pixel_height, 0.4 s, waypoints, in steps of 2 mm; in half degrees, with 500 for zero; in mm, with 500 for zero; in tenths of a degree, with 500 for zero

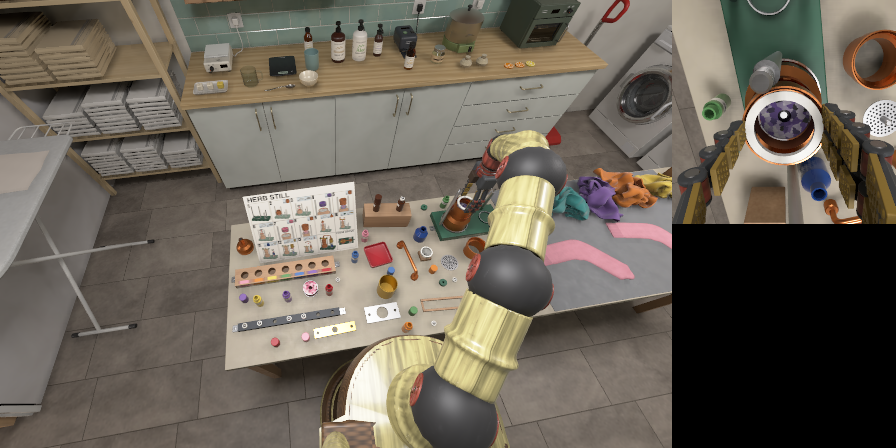R 524 907 681, 0 100 0, 6 0 -100, 70. Base. Camera 1895, 0 85 53, 100 0 0

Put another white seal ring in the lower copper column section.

R467200494500500500513 B500500500
